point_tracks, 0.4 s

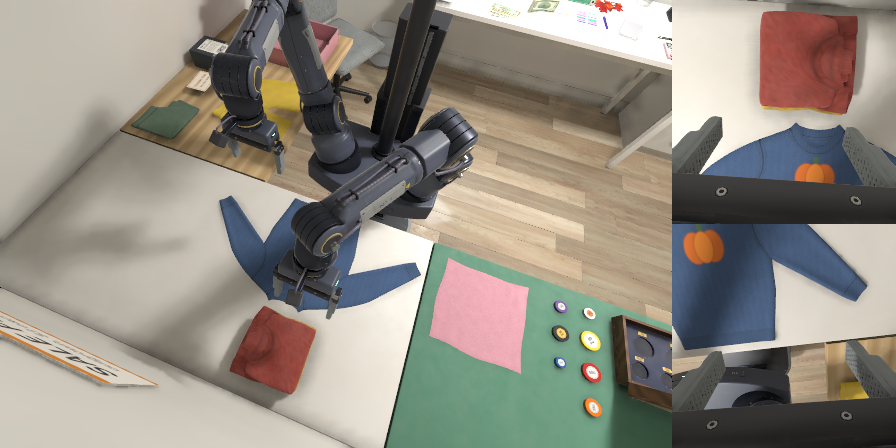R -188 -155 736, -5 48 87, -92 -36 14, 110. L -68 165 650, -17 70 69, -92 -36 14, 110. Base. Camera 864, 6 -48 -87
0: (247.5, 120.2, 0.631)
1: (281.3, 167.9, 0.727)
2: (233.8, 149.9, 0.746)
10: (309.4, 266.1, 0.567)
11: (275.7, 288.1, 0.659)
12: (330.9, 312.4, 0.641)
base: (0.000, 0.000, 0.000)

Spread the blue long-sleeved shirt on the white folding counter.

0: (262.5, 136.0, 0.685)
1: (289.2, 177.1, 0.782)
2: (250.6, 162.7, 0.798)
10: (292.9, 264.2, 0.604)
11: (269.3, 284.3, 0.701)
12: (312.5, 303.0, 0.686)
